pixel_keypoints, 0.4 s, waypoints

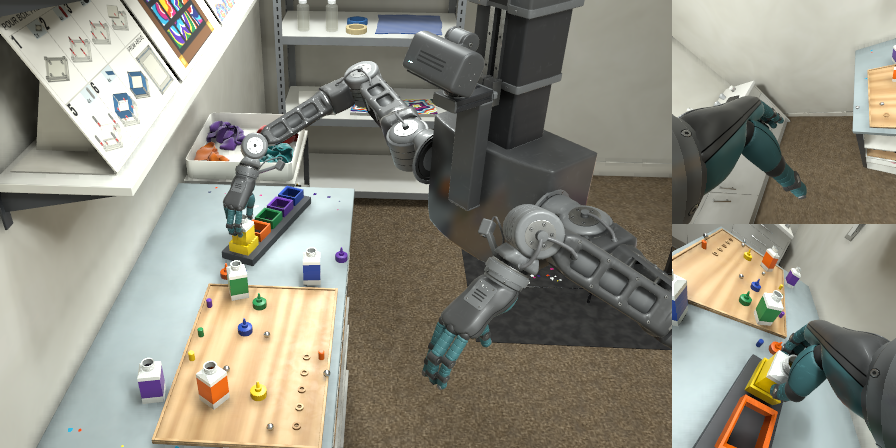R -255 9 1856, -2 85 53, -40 48 -78, 41, tips 15 18 124, 23 74 125, 6 74 125, -10 42 56. L 187 200 1029, 0 84 54, 81 -31 49, 96, tips 15 12 123, 21 -106 124, 4 -106 125, -13 -107 122. Base. Camera 1103, 0 -84 -54

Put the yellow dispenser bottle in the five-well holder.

R403435493413482498399503489t500491500i500511500m500511500r500499504 L629602500 B500500500
